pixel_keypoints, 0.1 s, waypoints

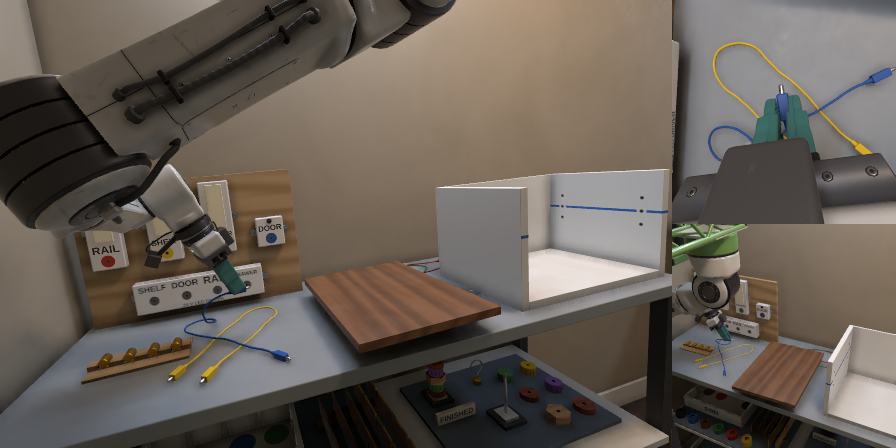R -205 124 657, 43 82 37, 59 6 -81, 11. Base. Camera 305, -10 -98 -14

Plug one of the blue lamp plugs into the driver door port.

R355519500384587505389589524 B501500500
